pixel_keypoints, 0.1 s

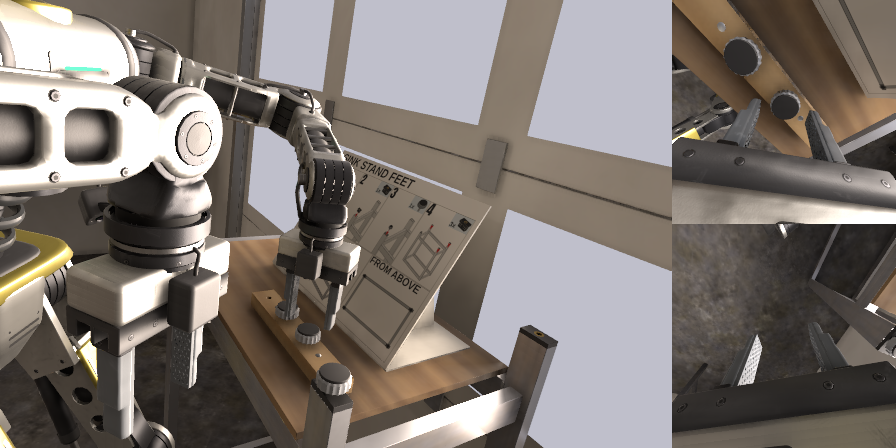R -145 134 367, -15 94 30, 40 -22 89, 58. L -40 137 705, -15 94 31, 92 24 -30, 55. Base. Camera 421, 14 -94 -30

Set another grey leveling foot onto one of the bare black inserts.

R323541500 L485525499497644498452623498 B500500500
